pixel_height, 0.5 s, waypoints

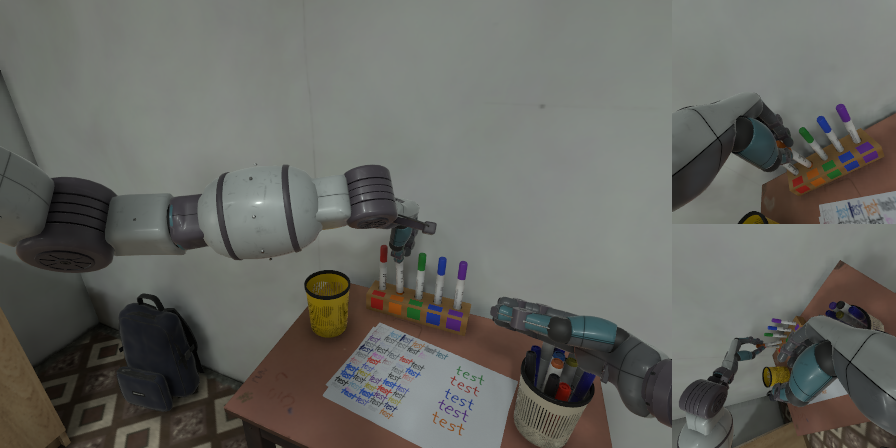R 228 347 406, -84 0 54, 44 58 69, 41, tips 21 27 153, 34 88 154, 9 89 154. L 127 417 694, 7 97 24, -41 25 -88, 4, tips 22 -46 153, 33 -67 154, 9 -73 155. Base. Camera 595, -1 45 89, 100 2 0

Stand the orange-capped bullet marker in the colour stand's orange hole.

R507313248499499499501t500500500i500499500m500500500 L401250166486501506496t500488496i499503499m500507497 B500500500
